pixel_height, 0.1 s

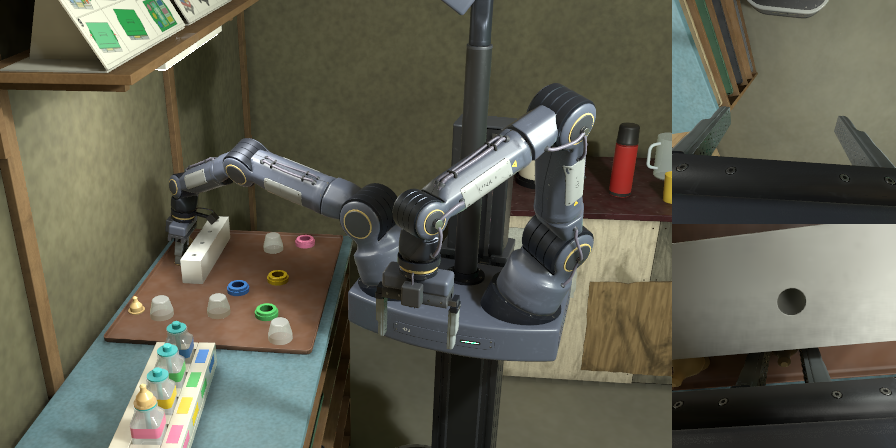R -451 966 1914, -15 99 3, -15 1 -99, 30. L 128 709 1102, 0 100 0, 93 0 -37, 110. Base. Camera 988, -1 41 91, 100 1 0

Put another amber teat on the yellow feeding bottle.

R180255024500500500497 B500500500
